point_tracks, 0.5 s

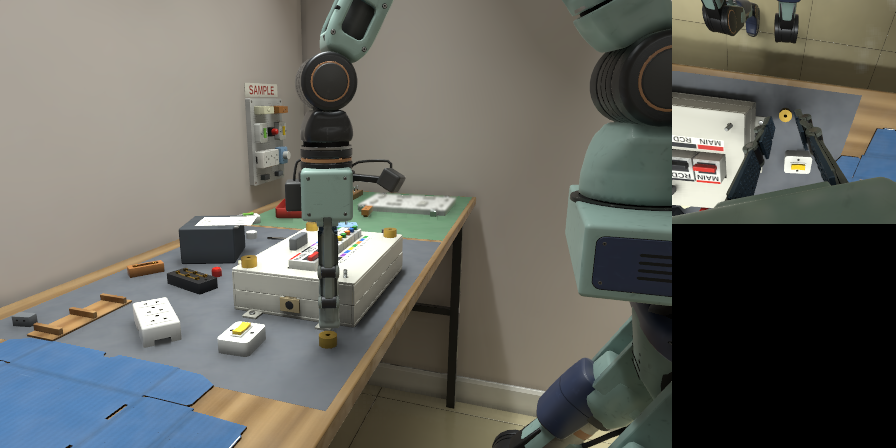R -9 105 658, 1 97 23, 2 23 -97, 36. Base. Camera 1093, -2 -97 -23
0: (326.5, 214.0, 0.630)
1: (328.0, 295.2, 0.686)
2: (328.2, 311.9, 0.631)
base: (0.000, 0.000, 0.000)

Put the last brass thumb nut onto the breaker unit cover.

0: (324.7, 232.4, 0.634)
1: (326.4, 311.7, 0.689)
2: (326.4, 329.8, 0.635)
